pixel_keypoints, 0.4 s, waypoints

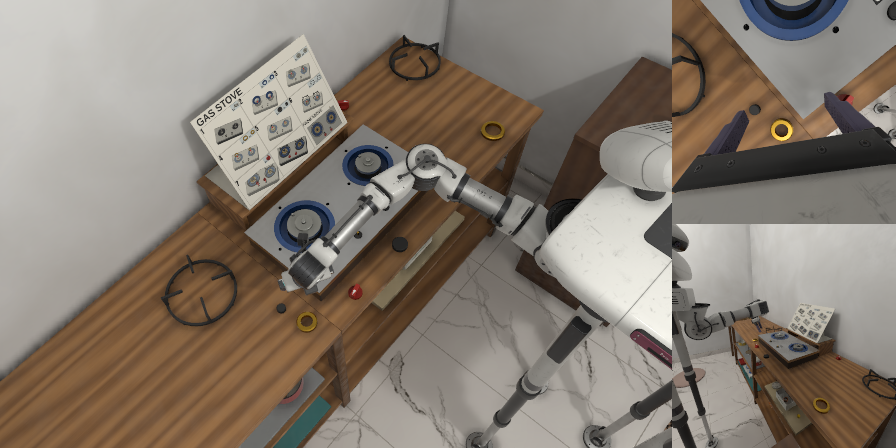R -78 142 1486, -7 18 98, 94 -31 12, 106. Base. Camera 2263, -6 -53 -85

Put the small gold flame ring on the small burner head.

R484623497453651483487600503 B500500500
